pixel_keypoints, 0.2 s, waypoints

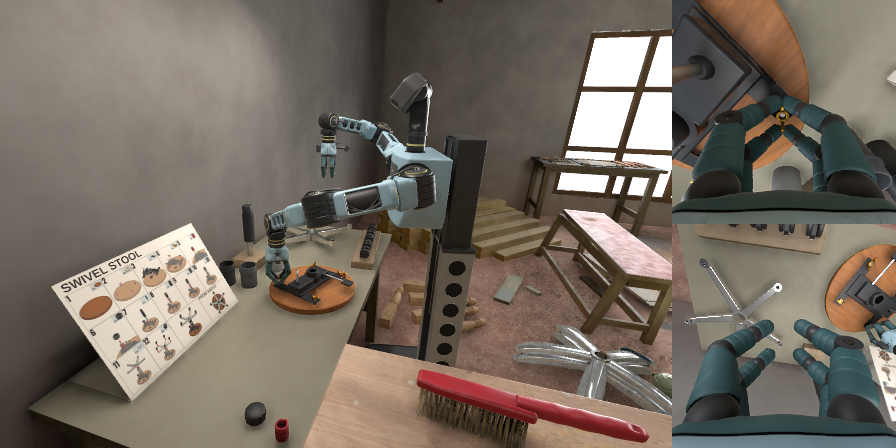R -34 -221 1451, -2 94 33, -8 33 -94, 20, tips 19 -18 131, 19 18 131, -19 18 131, -19 -18 131. L -213 201 1218, -2 94 34, -98 5 -19, 0, tips 18 5 131, 19 -9 131, -19 -9 131, -19 6 131. Base. Camera 670, 2 -94 -34

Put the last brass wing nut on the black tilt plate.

R492382500492422504491425496t500500500i500499499m500499499r500501499 L440537501439581503445581499t500490495i500516492m500515493r500485492 B500500500
